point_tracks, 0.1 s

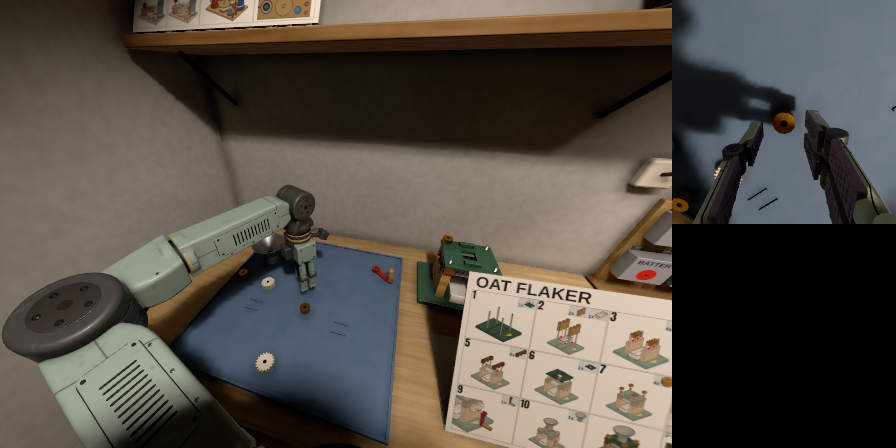R -94 155 651, 0 83 55, 57 46 -68, 44. Base. Camera 551, 0 -83 -56
0: (299.0, 244.1, 0.584)
1: (297.5, 269.7, 0.672)
2: (307.8, 283.4, 0.629)
base: (0.000, 0.000, 0.000)

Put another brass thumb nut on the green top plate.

0: (299.6, 249.9, 0.595)
1: (298.1, 274.3, 0.683)
2: (308.3, 288.1, 0.640)
